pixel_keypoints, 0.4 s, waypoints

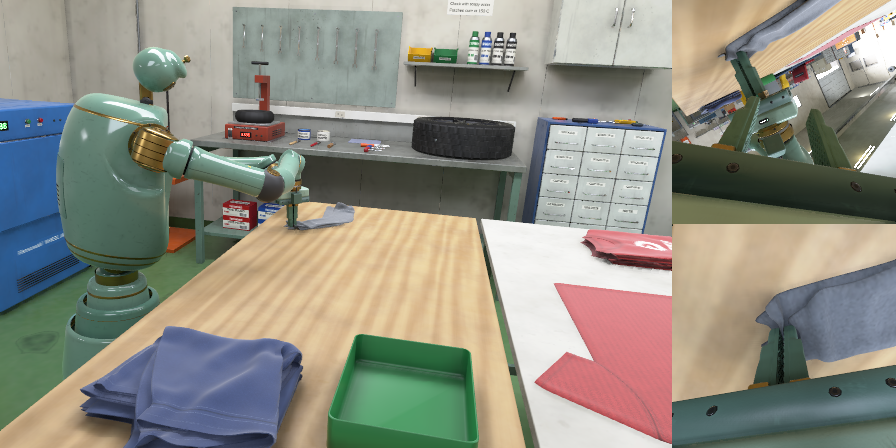R -152 -4 1807, -1 96 28, 86 -14 50, 3. L -164 -128 1908, 49 50 -71, 77 -63 8, 50. Base. Camera 525, 5 -96 -28

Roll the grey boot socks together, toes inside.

R450436491455487498458485495 L441425500 B500500500
